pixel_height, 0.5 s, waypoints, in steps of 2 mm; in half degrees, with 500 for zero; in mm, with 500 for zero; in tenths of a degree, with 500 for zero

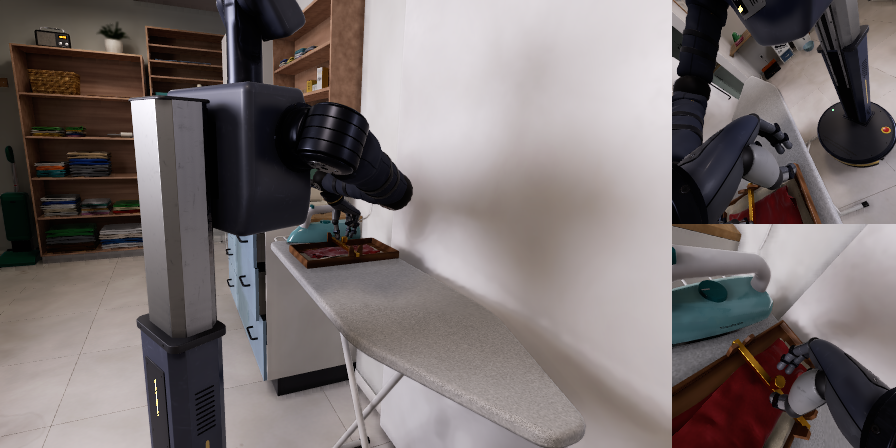R 36 335 1293, 0 100 0, 74 0 67, 36, tips 15 22 125, 24 71 126, 6 73 125, -10 41 58, -22 40 52. L -143 241 1157, 0 100 0, -40 0 92, 21, tips 15 -29 124, 24 -65 125, 7 -65 125, -10 -41 66, -21 -39 60. Base. Camera 1289, 1 23 97, 100 -3 0

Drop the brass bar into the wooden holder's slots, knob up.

R354217512500501500507t500496500i500504500m501502500r500499507l501499506 L286213524500500500499t500500500i500500500m500500501r500500500l500500499 B500500501
